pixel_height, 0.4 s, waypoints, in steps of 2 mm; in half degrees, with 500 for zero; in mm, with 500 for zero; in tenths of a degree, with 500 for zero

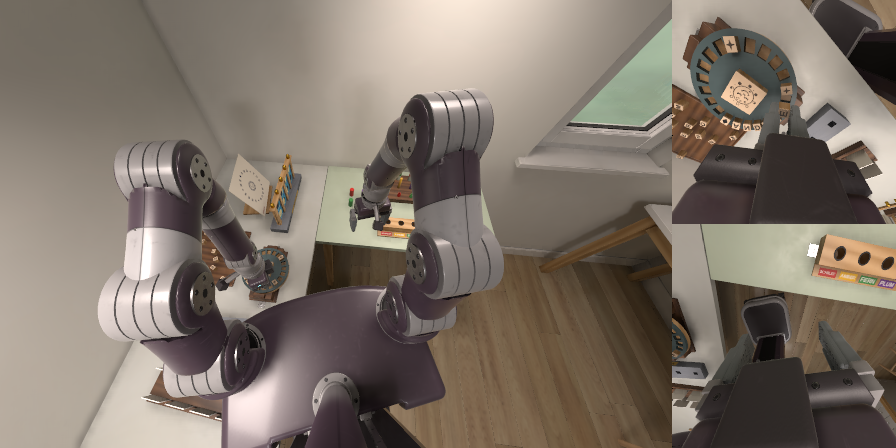R 106 636 385, 0 100 0, 97 0 23, 94. L -232 728 218, 0 100 0, 40 0 -92, 16. Base. Camera 1644, 0 86 52, 100 0 0

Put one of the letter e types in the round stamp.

R367222504 L265281457500501500484 B500500500
